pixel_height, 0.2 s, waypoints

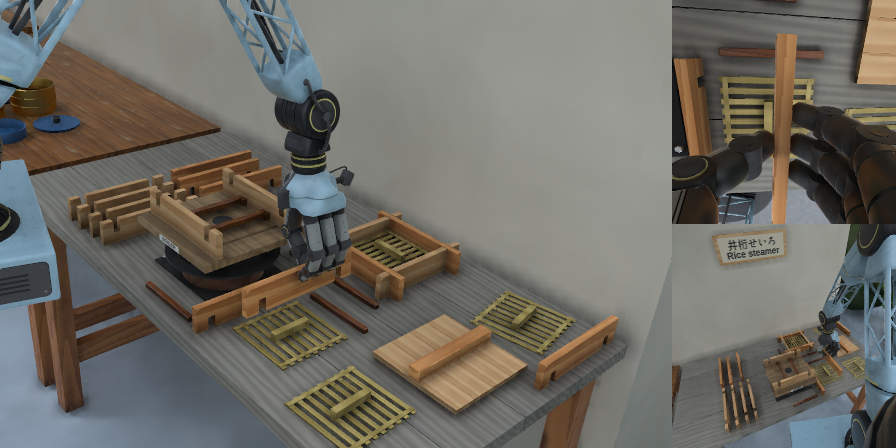R 1 697 1181, 8 99 -8, 65 -11 -75, 9, tips 0 -19 176, 30 13 178, 0 14 178, -30 14 178. Base. Camera 847, 3 46 89, 100 -6 0

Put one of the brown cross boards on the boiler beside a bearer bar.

R277189239500500501491t500513495i500492497m500495498r500492497 B500500500
